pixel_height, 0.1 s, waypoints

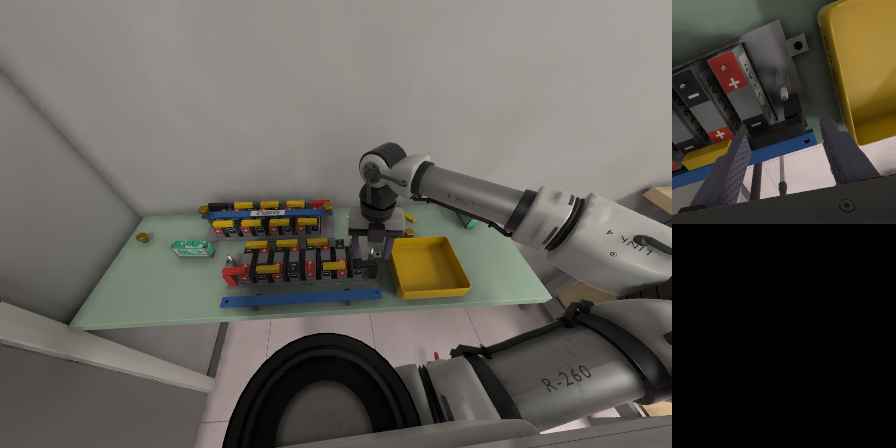R 83 445 305, 0 99 -13, 100 -1 -7, 63. Base. Head -6 48. Camera 543, 0 75 66, 100 0 0

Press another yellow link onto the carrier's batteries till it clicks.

R376243099501529497500 B500500500 E498500
